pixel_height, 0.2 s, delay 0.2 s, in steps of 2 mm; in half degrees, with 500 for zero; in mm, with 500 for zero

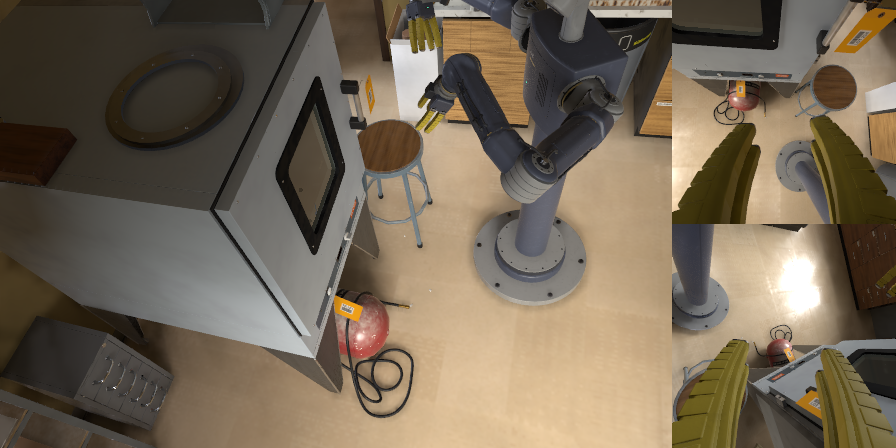R 82 1168 1454, 8 75 -66, -59 -50 -63, 78. L 40 1152 1126, -45 87 23, 19 -16 97, 61. Camera 2451, -17 82 55, 98 20 0

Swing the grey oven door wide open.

R420050629481527487491 L408116636504515516493
